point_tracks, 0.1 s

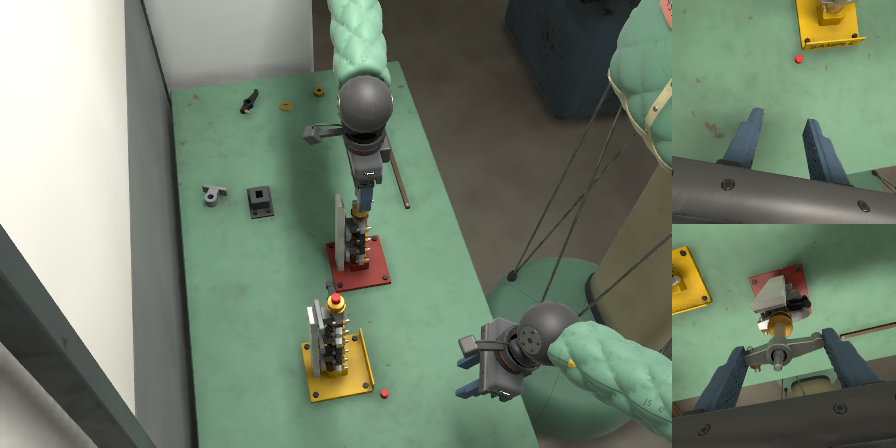R 45 -67 1226, 0 57 82, -16 -81 57, 73. L 209 248 1099, -42 47 78, 15 -81 57, 40. Base. Camera 1981, 0 -58 -82
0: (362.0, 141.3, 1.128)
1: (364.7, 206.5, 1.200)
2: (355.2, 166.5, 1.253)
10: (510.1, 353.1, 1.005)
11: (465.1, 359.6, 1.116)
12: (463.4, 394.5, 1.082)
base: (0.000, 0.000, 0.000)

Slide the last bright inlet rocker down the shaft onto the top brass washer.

0: (366.5, 146.0, 1.141)
1: (363.8, 209.3, 1.213)
2: (355.2, 172.8, 1.262)
10: (510.1, 353.2, 1.005)
11: (465.1, 359.7, 1.116)
12: (463.4, 394.6, 1.082)
